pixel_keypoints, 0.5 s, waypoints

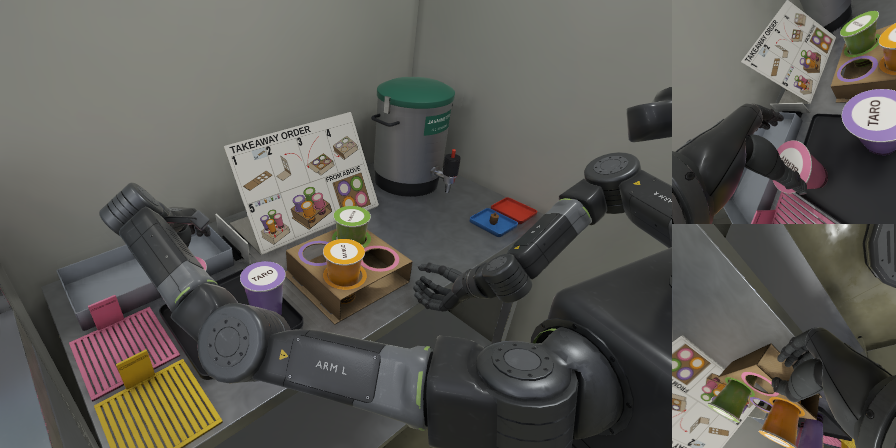R 202 118 1031, -74 -31 60, 13 81 58, 26, tips 15 27 124, 21 68 125, 4 67 126, -12 68 121, -27 70 109. L -291 56 918, 2 74 67, -14 67 -73, 96, tips 15 12 123, 21 -106 124, 4 -106 126, -13 -107 122, -28 -105 102. Base. Camera 748, 0 -83 -56

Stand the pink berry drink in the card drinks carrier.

R634606500586561498586587502t500499501i500500500m500500500r500500500l500500500 L335482506338579505359519505t500500501i500500500m500500500r500500500l500500500 B500500500
